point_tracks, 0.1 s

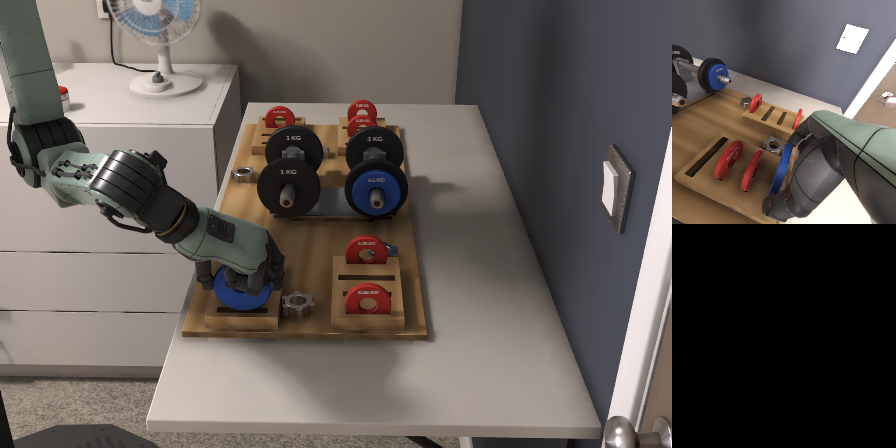R -139 85 1200, 0 64 76, 100 2 -2, 53, tips 19 6 149, 20 105 150, 8 53 82, -13 49 73. Base. Camera 738, 1 -88 -48
0: (233.4, 228.5, 1.108)
1: (216.8, 279.8, 1.200)
2: (266.2, 280.6, 1.199)
3: (0.019, 0.006, 0.149)
4: (0.020, 0.105, 0.150)
5: (0.008, 0.053, 0.082)
6: (-0.013, 0.049, 0.073)
base: (0.000, 0.000, 0.000)

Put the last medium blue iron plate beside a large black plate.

0: (237.4, 200.4, 1.098)
1: (225.3, 254.4, 1.190)
2: (265.1, 254.9, 1.189)
3: (0.021, 0.039, 0.146)
4: (0.022, 0.074, 0.147)
5: (0.008, 0.053, 0.079)
6: (-0.013, 0.049, 0.071)
